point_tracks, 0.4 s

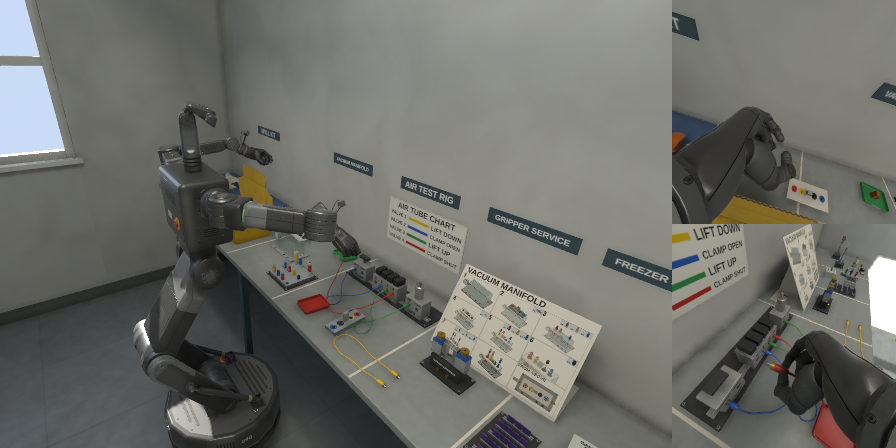R 67 120 1523, 25 67 70, 69 38 -61, 0, tips 18 37 106, 18 56 108, 6 45 63, -10 43 56, -22 42 51. L -352 -319 2014, 69 73 -1, -40 37 -84, 7, tips 18 -31 107, 18 -63 108, 6 -43 74, -10 -41 66, -21 -39 60. Base. Camera 924, 3 -91 -41
0: (344.5, 233.4, 1.439)
1: (349.7, 251.7, 1.529)
2: (353.2, 253.8, 1.517)
3: (0.018, 0.037, 0.106)
4: (0.018, 0.056, 0.108)
5: (0.006, 0.045, 0.063)
6: (-0.010, 0.043, 0.056)
7: (-0.022, 0.042, 0.051)
10: (253.7, 147.1, 2.014)
11: (267.7, 164.0, 2.002)
12: (270.5, 162.8, 2.025)
13: (0.018, -0.031, 0.107)
14: (0.018, -0.063, 0.108)
15: (0.006, -0.043, 0.074)
16: (-0.010, -0.041, 0.066)
17: (-0.021, -0.039, 0.060)
base: (0.000, 0.000, 0.000)

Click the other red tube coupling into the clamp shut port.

0: (342.7, 251.5, 1.514)
1: (348.7, 268.1, 1.602)
2: (351.7, 270.5, 1.588)
3: (0.022, 0.063, 0.086)
4: (0.026, 0.029, 0.086)
7: (-0.021, 0.042, 0.051)
10: (253.7, 147.0, 2.014)
11: (267.7, 163.9, 2.002)
12: (270.5, 162.6, 2.025)
14: (0.017, -0.063, 0.108)
